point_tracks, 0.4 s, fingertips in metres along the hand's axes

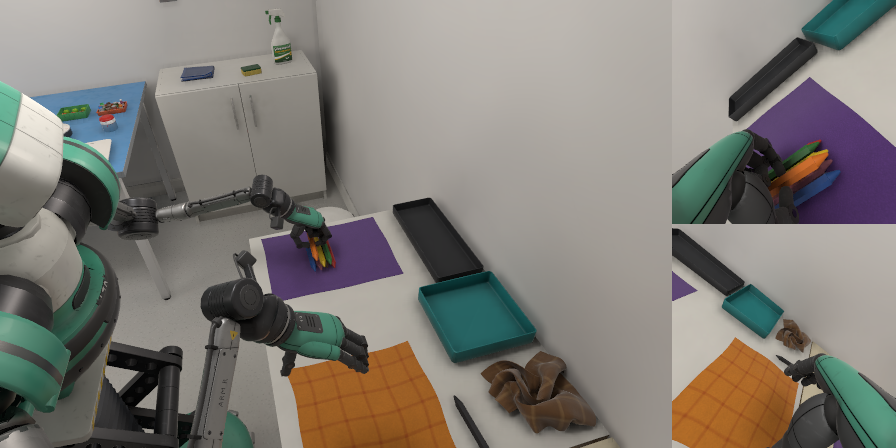R -22 219 686, 5 78 63, 97 -19 15, 96, tips 15 -12 123, 21 106 124, 4 106 125, -13 107 122, -28 104 102. L -61 61 1151, 6 77 63, -97 20 -15, 5, tips 18 -32 107, 19 -59 108, 6 -45 65, -10 -42 57, -22 -41 52. Base. Camera 802, -5 -78 -63
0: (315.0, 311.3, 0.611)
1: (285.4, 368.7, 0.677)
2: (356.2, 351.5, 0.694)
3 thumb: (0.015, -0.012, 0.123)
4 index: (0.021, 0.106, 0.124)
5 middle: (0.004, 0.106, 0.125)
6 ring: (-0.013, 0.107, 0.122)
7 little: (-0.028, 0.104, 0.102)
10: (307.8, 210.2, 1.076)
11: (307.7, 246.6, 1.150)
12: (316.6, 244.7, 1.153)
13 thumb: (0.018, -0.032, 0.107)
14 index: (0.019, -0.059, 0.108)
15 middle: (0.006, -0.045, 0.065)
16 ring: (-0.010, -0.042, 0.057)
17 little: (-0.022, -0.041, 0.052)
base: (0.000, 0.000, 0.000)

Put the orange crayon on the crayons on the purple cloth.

0: (315.0, 311.3, 0.610)
1: (285.4, 368.8, 0.677)
2: (356.1, 351.5, 0.694)
10: (301.0, 214.2, 1.079)
11: (309.3, 248.5, 1.156)
12: (316.3, 246.1, 1.157)
13 thumb: (0.018, -0.034, 0.105)
14 index: (0.019, -0.055, 0.106)
17 little: (-0.021, -0.041, 0.053)
